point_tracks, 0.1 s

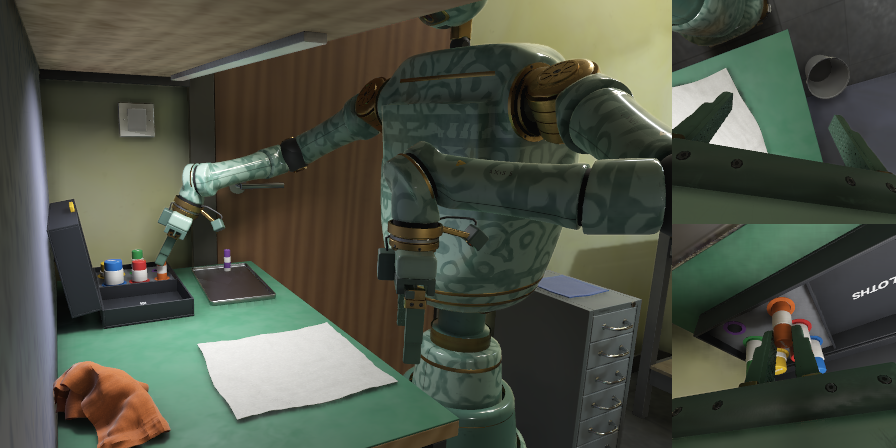R -411 81 1225, -46 88 7, 21 19 -96, 19. L 96 147 693, -3 98 20, -5 20 -98, 110. Base. Camera 404, 3 -98 -19
0: (183.2, 212.5, 1.216)
1: (161.6, 255.5, 1.243)
2: (159.8, 259.7, 1.206)
10: (412.7, 245.6, 0.670)
11: (411.3, 354.4, 0.630)
12: (403.3, 314.9, 0.757)
base: (0.000, 0.000, 0.000)

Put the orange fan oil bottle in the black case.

0: (183.6, 214.8, 1.217)
1: (161.8, 258.0, 1.242)
2: (160.3, 261.6, 1.210)
